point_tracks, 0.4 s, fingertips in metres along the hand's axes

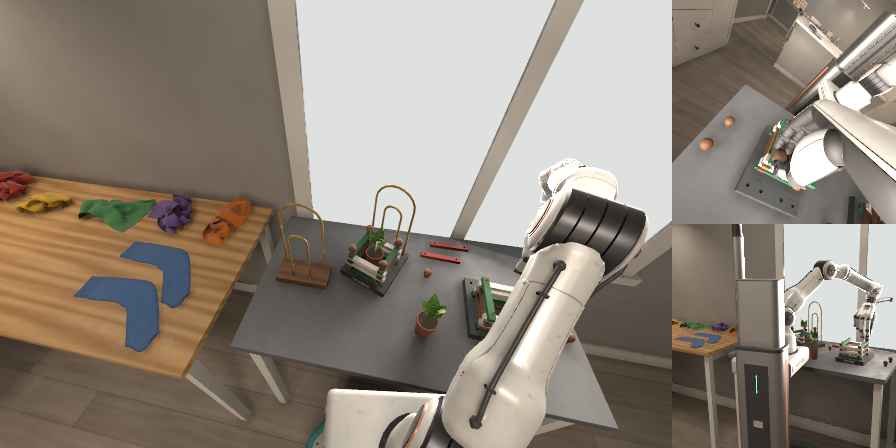R 558 165 756, 0 72 70, -29 67 -69, 20, tips 22 46 176, 34 87 178, 9 88 178, -14 57 94, -30 55 85. Base. Camera 792, 0 -71 -70
0: (556.1, 254.1, 0.673)
1: (529.9, 275.3, 0.770)
2: (533.1, 286.8, 0.742)
3 thumb: (0.022, 0.046, 0.176)
4 index: (0.034, 0.087, 0.178)
5 middle: (0.009, 0.088, 0.178)
6 ring: (-0.014, 0.057, 0.094)
7 little: (-0.030, 0.055, 0.085)
base: (0.000, 0.000, 0.000)

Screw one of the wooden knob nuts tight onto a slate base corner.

0: (556.6, 254.1, 0.672)
1: (531.8, 278.0, 0.763)
2: (531.9, 283.8, 0.749)
3 thumb: (0.023, 0.061, 0.172)
4 index: (0.032, 0.078, 0.175)
5 middle: (0.008, 0.079, 0.174)
6 ring: (-0.014, 0.057, 0.090)
7 little: (-0.030, 0.056, 0.081)
